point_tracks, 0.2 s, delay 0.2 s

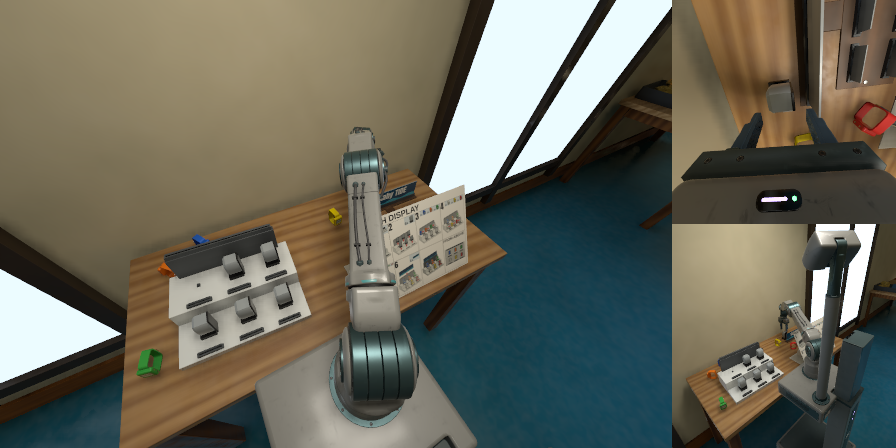R 88 -154 1043, -1 67 74, 42 67 -61, 63. Base. Camera 787, 0 -67 -74
0: (358.1, 161.9, 0.954)
1: (351.5, 180.7, 1.068)
2: (360.8, 192.2, 1.018)
base: (0.000, 0.000, 0.000)

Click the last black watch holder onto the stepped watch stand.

0: (359.8, 161.4, 0.962)
1: (353.3, 180.1, 1.076)
2: (362.2, 191.6, 1.025)
base: (0.000, 0.000, 0.001)
